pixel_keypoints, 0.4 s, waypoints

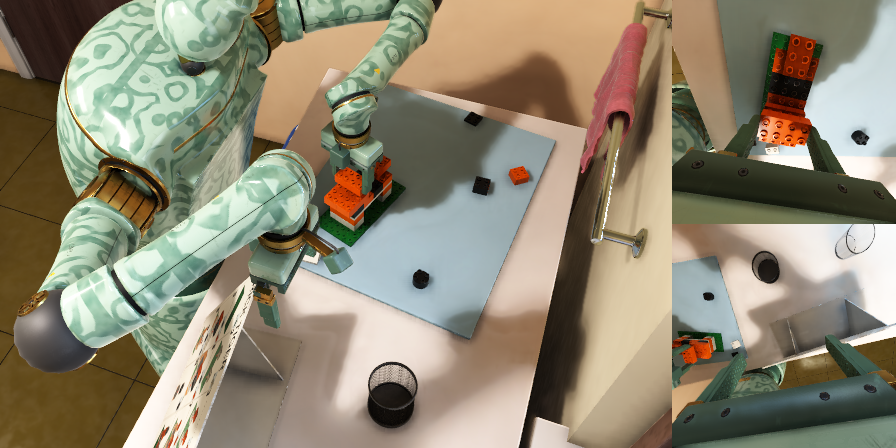R -62 81 945, 2 58 82, -38 76 -53, 110. L 31 -89 1349, 2 58 82, 77 50 -38, 62. Base. Camera 1868, -2 -58 -82

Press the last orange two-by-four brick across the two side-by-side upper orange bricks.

R447512500 L514375507528450508500424505 B500500500
